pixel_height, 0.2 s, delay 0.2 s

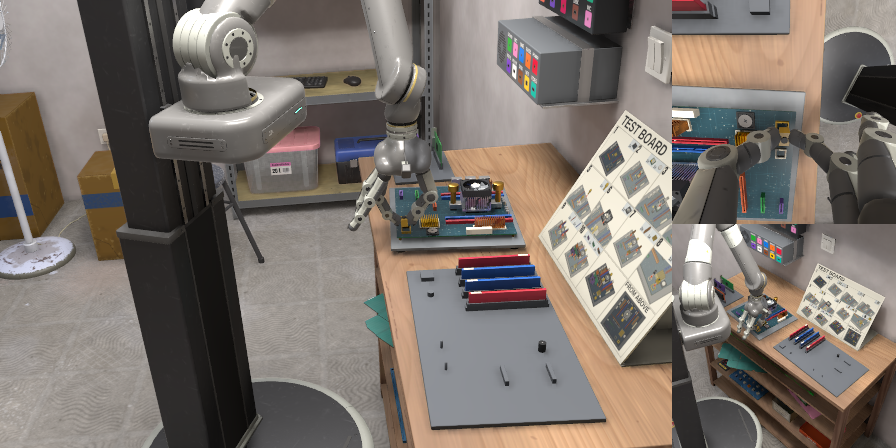R 98 654 1299, 0 100 0, -100 0 6, 7, tips 0 -16 174, 30 105 172, 0 15 177, -30 95 176. Base. Camera 717, -3 46 89, 100 7 0

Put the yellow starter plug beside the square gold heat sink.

R405219054501502502493t500520490i500504497m500467482r500500500 B500500500
